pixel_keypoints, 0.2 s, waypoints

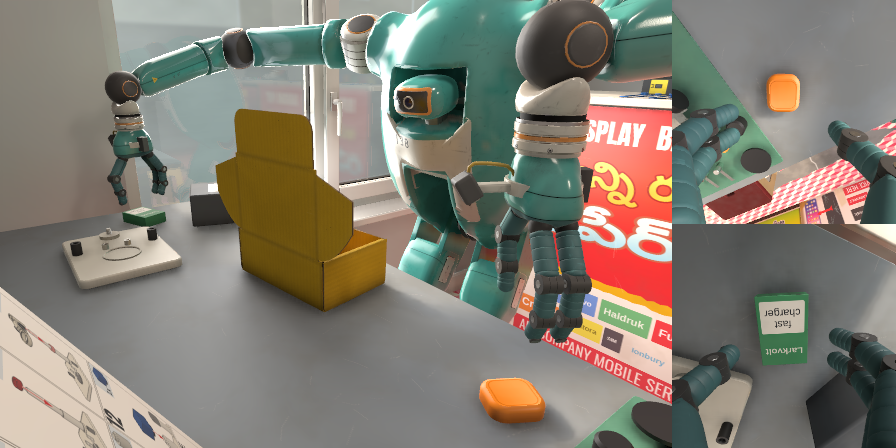R -455 -73 1061, 1 94 35, 51 -30 80, 78, tips 0 -48 146, 12 47 147, -12 47 147. L 188 75 452, 0 95 32, -4 -32 95, 78, tips 0 48 145, 12 -47 147, -12 -47 147. Base. Camera 344, 0 -95 -32

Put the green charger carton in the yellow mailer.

R299396510288480507326463512t500501500i500500500m500500500 L704435501667577505711651496t500500500i500500500m500500500 B500500500
